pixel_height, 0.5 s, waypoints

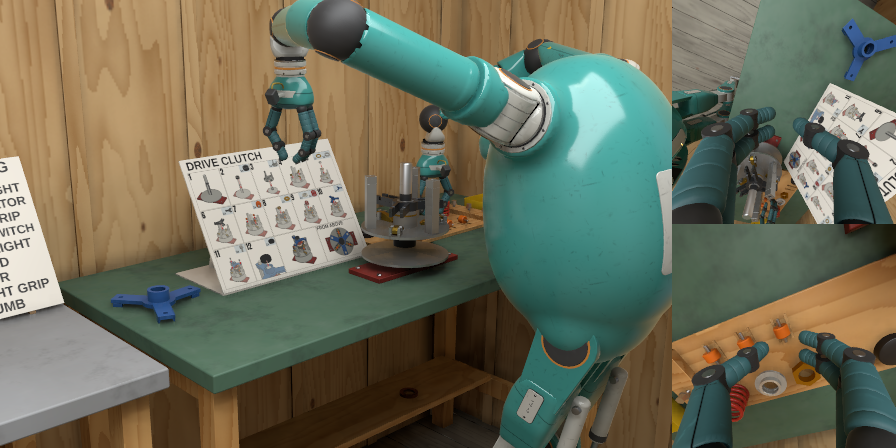R 243 536 2104, 0 100 0, -91 0 -40, 33, tips 0 -26 146, 12 24 146, -12 24 147. L -86 290 1576, 0 100 1, -88 -1 47, 19, tips 0 19 145, 12 -17 147, -12 -17 147. Base. Camera 604, 0 26 96, 100 1 0

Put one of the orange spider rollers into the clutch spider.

R431220038500504499493t500504499i500497499m500496499 L291152314500500500501t500500500i500500500m500500500 B500500500
